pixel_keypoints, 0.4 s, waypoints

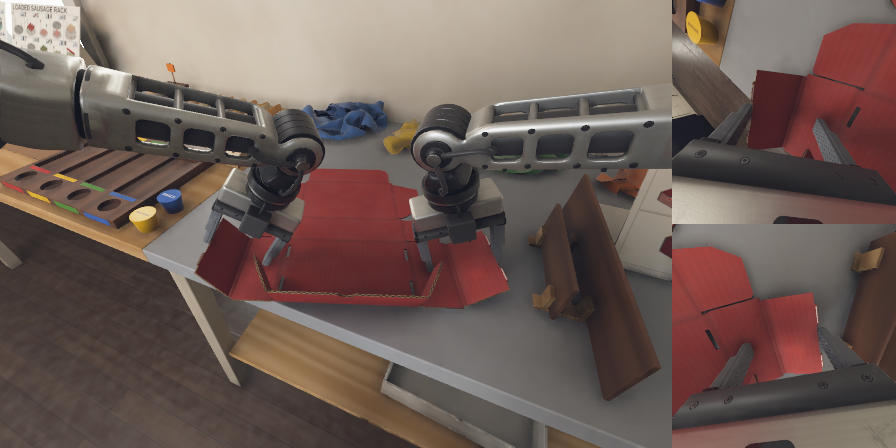R 198 50 473, 36 71 60, 93 -24 -27, 90. L -154 35 482, -50 63 59, 86 41 30, 86. Base. Head 2 41. Camera 381, 0 -76 -65

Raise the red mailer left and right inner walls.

R612465511587561507657541511 L448464514437555506380512493 B500500500
